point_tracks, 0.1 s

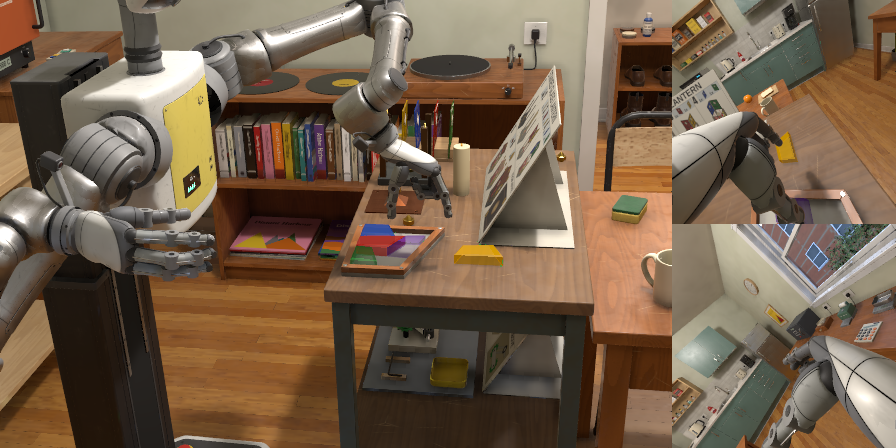R -188 5 1162, 93 -11 36, 37 40 -84, 104, tips 9 -10 133, 25 112 135, 7 113 135, -11 113 131. L 162 -23 1719, 7 94 35, -100 4 8, 63, tips 10 3 134, 16 -105 136, 7 -47 80, -11 -43 71. Base. Camera 827, -5 -91 -42
0: (96.9, 236.8, 1.119)
1: (180.2, 208.2, 1.214)
2: (202.6, 246.4, 1.110)
3: (0.009, -0.010, 0.133)
4: (0.025, 0.112, 0.135)
5: (0.007, 0.113, 0.135)
6: (-0.011, 0.113, 0.131)
10: (416.5, 151.4, 1.677)
11: (397.4, 212.1, 1.722)
12: (440.3, 210.2, 1.715)
13: (0.010, 0.003, 0.134)
14: (0.016, -0.105, 0.136)
15: (0.007, -0.047, 0.080)
16: (-0.011, -0.043, 0.071)
base: (0.000, 0.000, 0.000)

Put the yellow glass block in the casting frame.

0: (96.5, 237.0, 1.119)
1: (179.8, 208.4, 1.214)
2: (202.2, 246.5, 1.110)
10: (429.0, 155.1, 1.661)
11: (409.6, 212.2, 1.724)
12: (452.5, 210.4, 1.716)
13: (0.009, 0.003, 0.134)
